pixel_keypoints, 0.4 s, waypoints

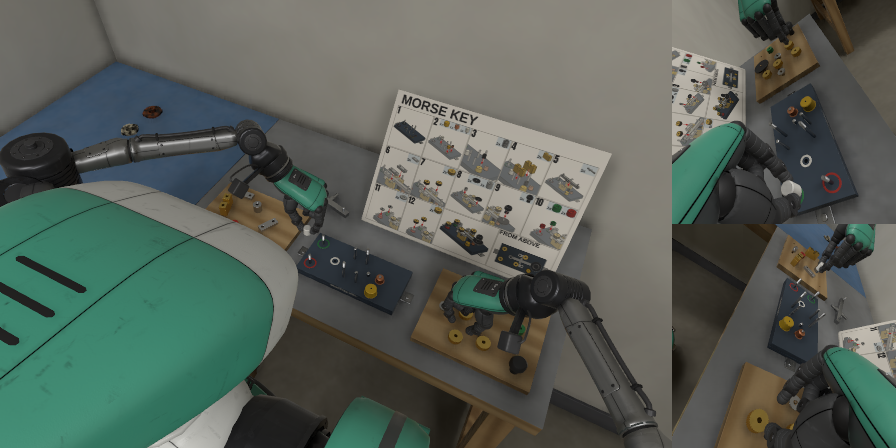R 225 178 861, 0 64 77, -77 -49 41, 10, tips 16 29 124, 15 65 125, 6 43 74, -10 40 66, -21 39 59. L -58 7 971, -1 64 77, -95 -23 18, 2, tips 15 -35 124, 16 -59 125, 7 -45 63, -10 -43 56, -22 -42 50. Base. Camera 849, 1 -64 -77

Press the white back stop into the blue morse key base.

R639592500632655498615638501t500500500i500500500m500500500r500500499l500500500 L498446468494508472502512472t503474489i505527487m500500500r500500500l501500500 B500500500
